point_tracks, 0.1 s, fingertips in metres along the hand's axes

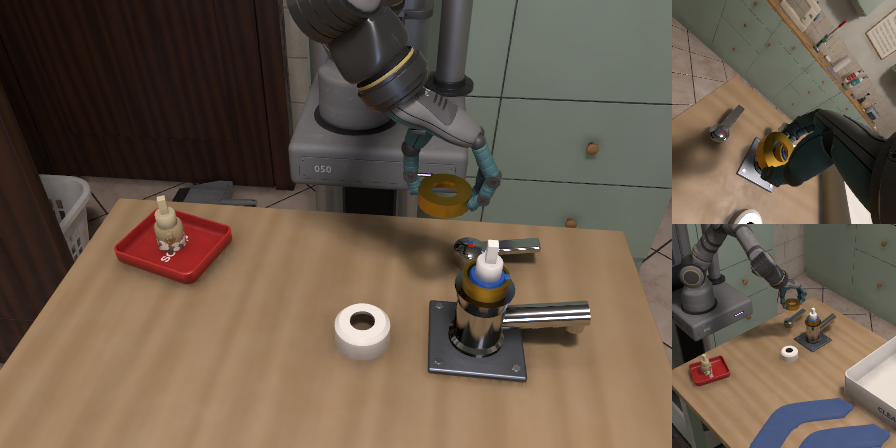R 107 -35 603, 2 77 63, 95 18 -25, 46, tips 13 12 104, 17 70 105, 3 70 105. Camera 516, -3 -77 -63
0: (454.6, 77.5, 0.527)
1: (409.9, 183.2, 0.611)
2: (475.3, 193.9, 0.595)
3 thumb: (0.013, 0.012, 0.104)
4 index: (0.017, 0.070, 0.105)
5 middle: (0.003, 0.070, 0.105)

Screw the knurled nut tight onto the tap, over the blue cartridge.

0: (504.6, 80.9, 0.477)
1: (456.2, 197.6, 0.559)
2: (512.5, 205.5, 0.548)
3 thumb: (0.014, 0.032, 0.101)
4 index: (0.017, 0.058, 0.103)
5 middle: (0.003, 0.060, 0.103)
